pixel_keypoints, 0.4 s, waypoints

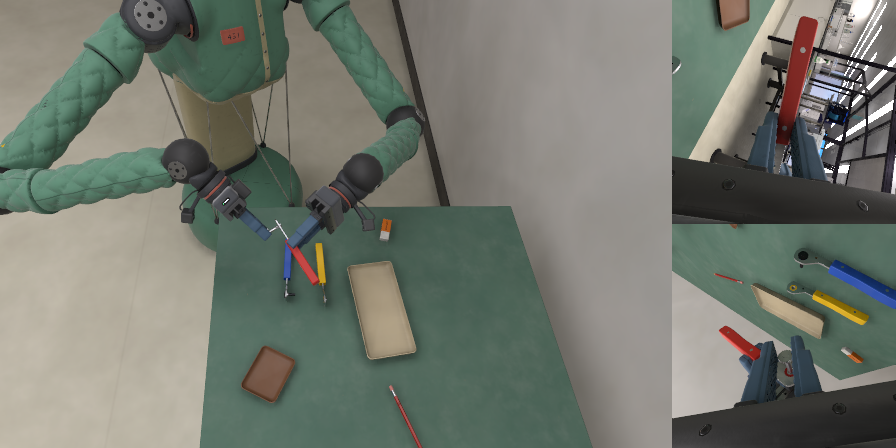R -150 17 993, 68 67 31, -24 -20 95, 16. L -83 40 968, -67 70 -23, -10 -39 -91, 15. Camera 1854, 8 -57 -82

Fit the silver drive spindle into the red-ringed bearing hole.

R386450500430512503429507497 L498467499458525506460530492
